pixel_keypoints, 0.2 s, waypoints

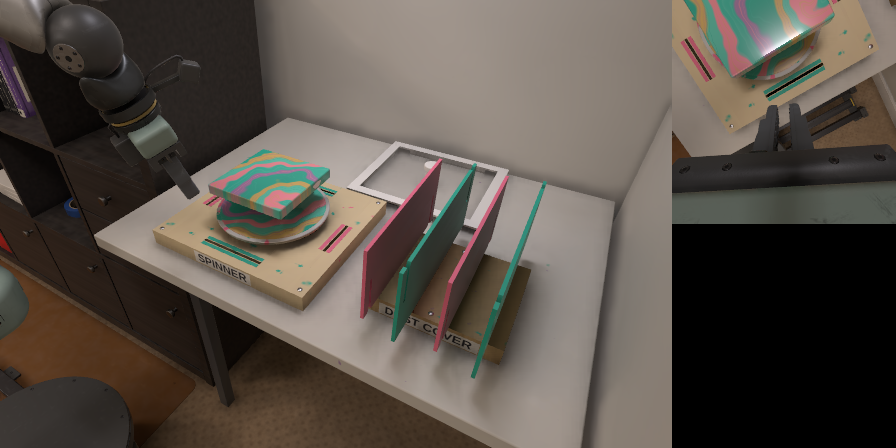R -220 -56 644, 27 66 70, 57 48 -67, 11. Base. Camera 507, 0 -80 -61

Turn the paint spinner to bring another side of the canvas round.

R308328556357417544360427552
